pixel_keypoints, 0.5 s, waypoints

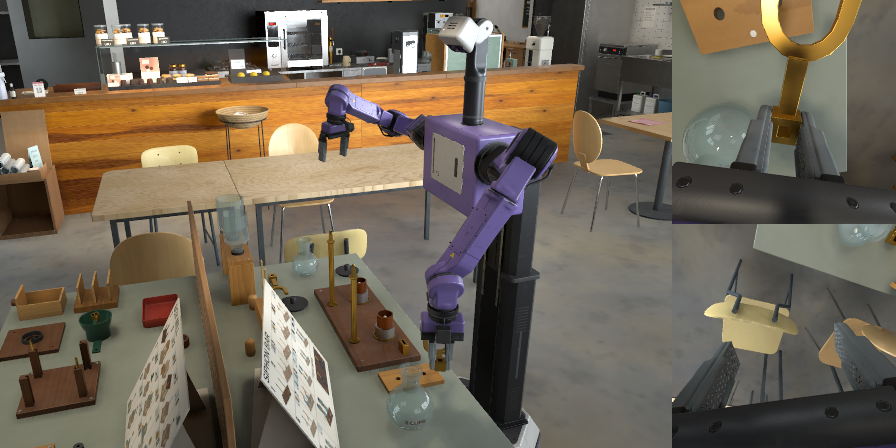R -11 -247 2116, -8 89 46, -72 27 -65, 94. L 243 324 1379, 2 94 35, 100 1 -8, 26. Base. Camera 917, -2 -93 -36

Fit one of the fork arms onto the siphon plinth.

R499348500507392500484401500 L560541593562606590554603594 B500500500
